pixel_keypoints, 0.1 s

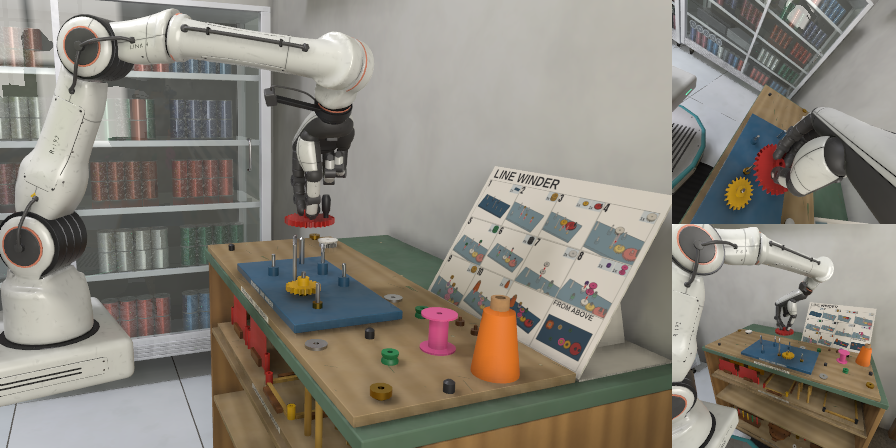R -49 -33 1134, -2 98 21, -24 -21 95, 10, tips 23 50 177, 34 82 178, 8 81 178, -14 61 79, -31 59 72. Base. Camera 389, 2 -98 -20

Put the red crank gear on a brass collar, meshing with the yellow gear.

R478391455478492458476488451t497518494i498491497m500492497r500500500l501500500 B500500500
